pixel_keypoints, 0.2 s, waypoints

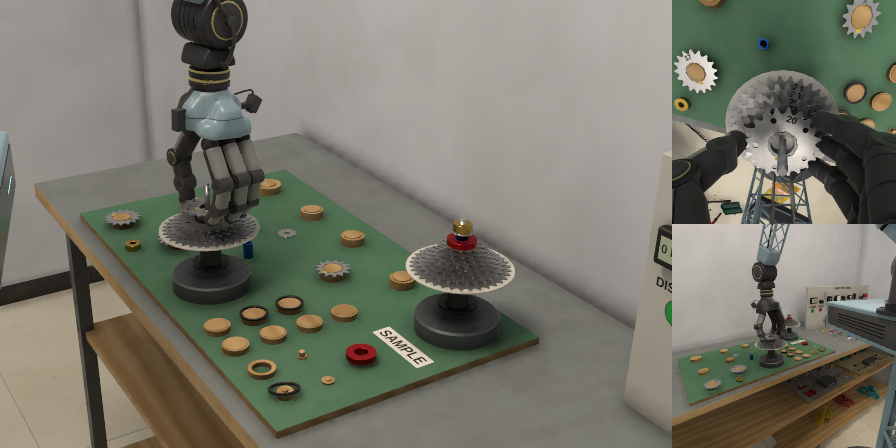R -192 -35 1455, -5 93 36, 73 28 -62, 79, tips 0 -53 176, 30 38 178, 0 49 178, -30 40 178. Camera 740, 1 -91 -42

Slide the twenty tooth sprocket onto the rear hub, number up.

R369351497356453497392475503t500503500i500498500m500498500r500498500
